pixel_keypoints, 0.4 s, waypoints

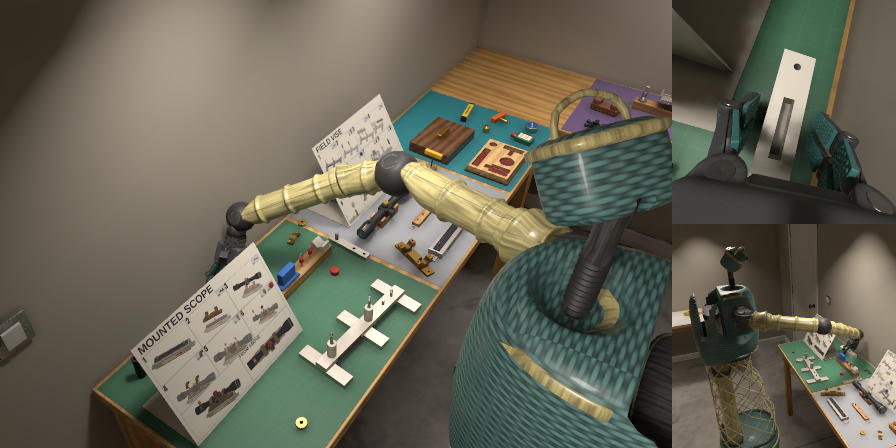R -334 194 1756, -27 93 23, -85 -35 40, 70. Base. Camera 1347, 1 -75 -66

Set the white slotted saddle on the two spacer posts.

R396542501398607500375589501 B500500500
